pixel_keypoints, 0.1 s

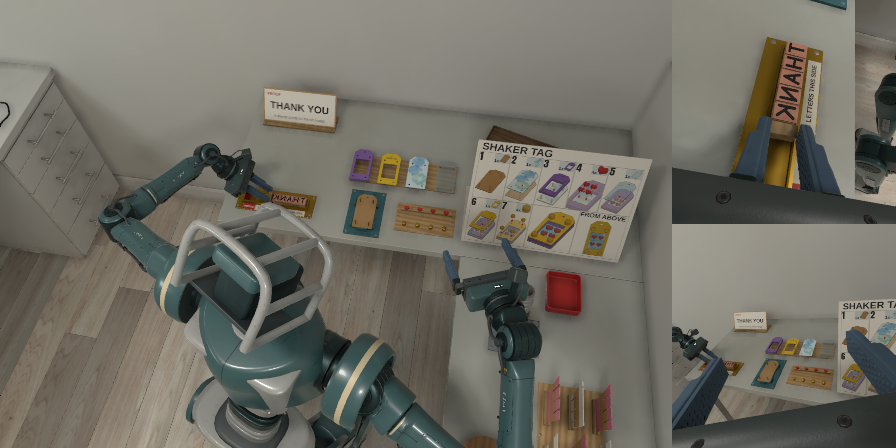R 277 55 1145, -18 -70 69, 98 -20 6, 110. L -205 -91 1710, 73 48 49, -20 84 -51, 24. Base. Camera 1434, -6 -53 -85

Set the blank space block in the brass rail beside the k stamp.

R661612500 L399424503430459507432450499 B500500500
